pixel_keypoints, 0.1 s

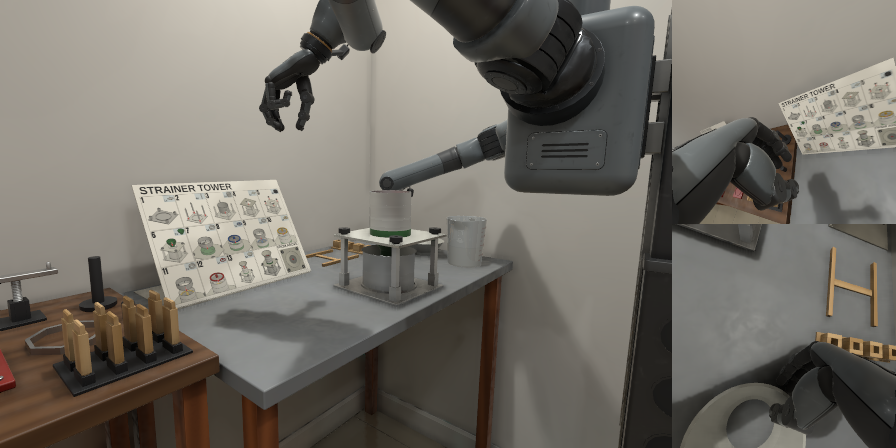R 240 65 1356, 62 72 31, -72 68 -13, 26, tips 17 25 123, 25 68 124, 6 68 125, -13 40 67. L -95 -204 784, 1 99 13, 99 1 -17, 26, tips 17 -25 123, 25 -67 125, 6 -68 124, -13 -40 66. Base. Camera 312, 0 -99 -15

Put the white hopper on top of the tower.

R548490500571522500564532501t500504500i500497500m500495499r500500500 L451256500464348499441349501t500500500i500499500m500500500r500500500 B500500500
